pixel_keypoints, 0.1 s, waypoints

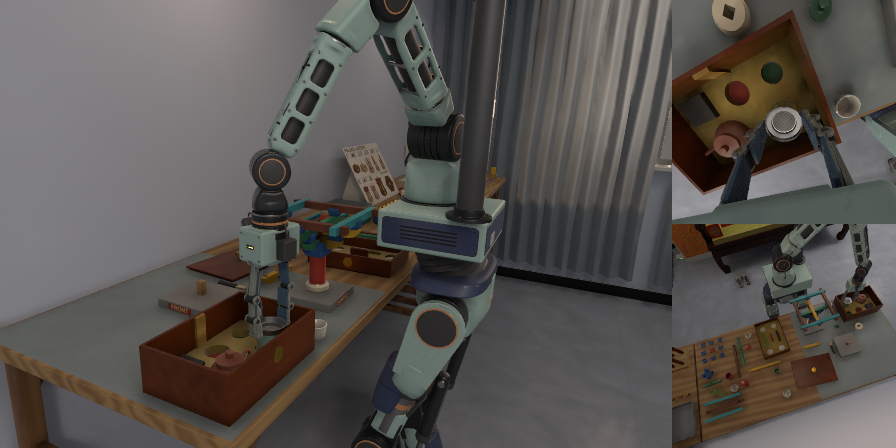R -122 178 865, -3 97 24, 60 -18 78, 58. Base. Camera 1273, 3 -97 -25

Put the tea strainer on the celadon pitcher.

R434550498416655495450629504 B500500500
